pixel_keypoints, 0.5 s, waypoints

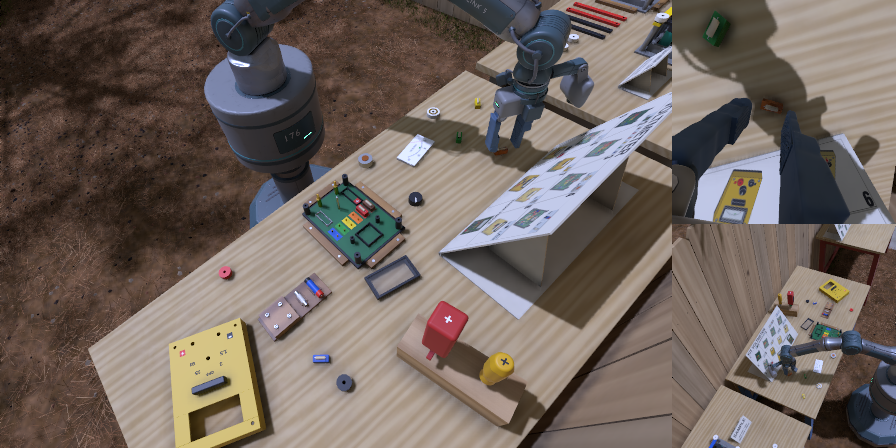R 418 -197 845, 19 53 83, 97 -22 -9, 41. Base. Camera 697, -13 -53 -84

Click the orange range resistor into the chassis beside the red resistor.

R682330530658392527684384526
